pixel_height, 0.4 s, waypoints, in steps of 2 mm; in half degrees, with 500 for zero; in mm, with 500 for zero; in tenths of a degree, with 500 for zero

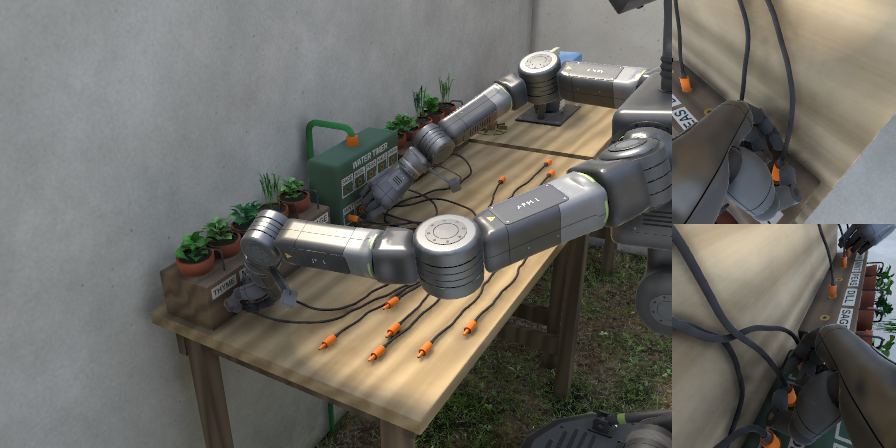R 44 695 1447, -52 74 42, -54 9 -84, 10, tips 18 29 107, 18 65 108, 6 43 74, -10 40 66, -22 39 60. L -221 692 1057, -74 67 10, -55 -50 -67, 9, tips 18 -30 106, 18 -64 108, 7 -43 73, -10 -40 65, -22 -40 58. Base. Camera 1524, -3 44 90, 100 6 0

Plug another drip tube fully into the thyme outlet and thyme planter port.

R371213415500500500495t499504500i501496500m500500500r500500500l500500500 L238310416500500500495t500496500i501504500m500499500r500499501l500501501
